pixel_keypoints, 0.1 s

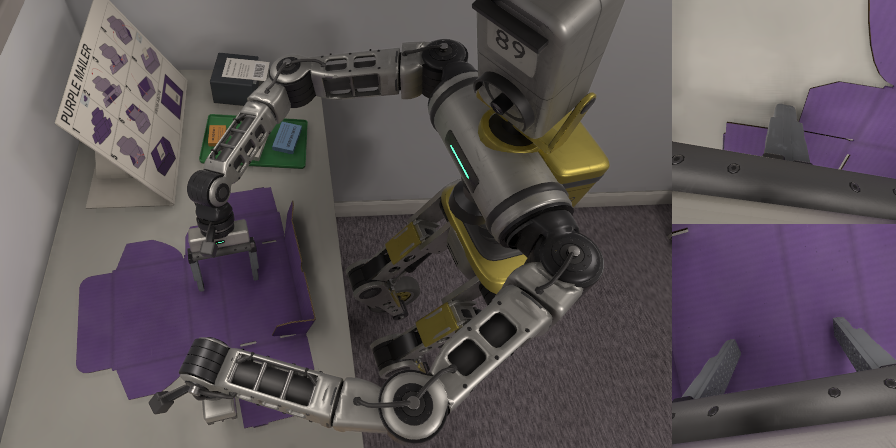R -222 113 950, 4 85 53, -96 18 -21, 100. L -200 311 828, -8 54 84, -24 -83 51, 0. Base. Camera 892, 8 -54 -84

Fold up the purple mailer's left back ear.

R384513514424574516364594514 L378724510387742509388758509 B500500500
